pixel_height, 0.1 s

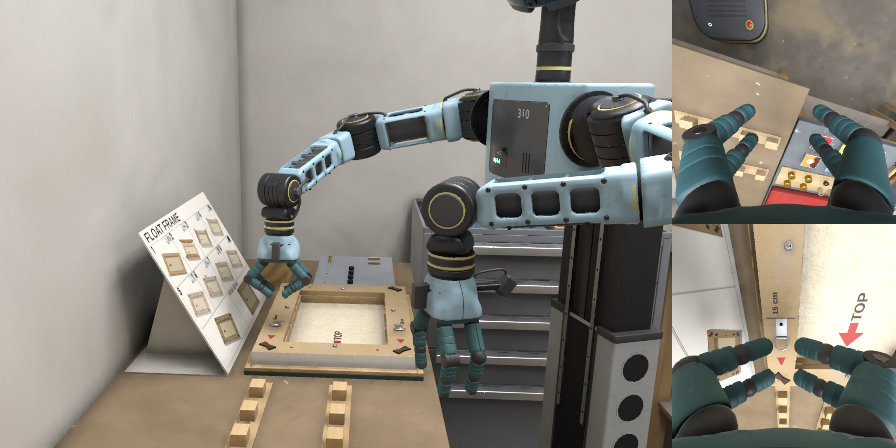R -112 427 1190, -2 100 -8, 100 1 -5, 18, tips 19 -17 109, 19 17 109, -19 17 109, -19 -17 109. L 147 367 752, 0 100 0, 24 0 -97, 59, tips 18 38 131, 19 -38 131, -19 -38 131, -19 38 131. Base. Camera 503, 0 22 98, 100 -1 0

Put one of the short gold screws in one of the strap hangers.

R280289091509500499499t500499500i500500500m500500500r500500499 L444370136500500500501i500499500m500500500r500500500 B500500500
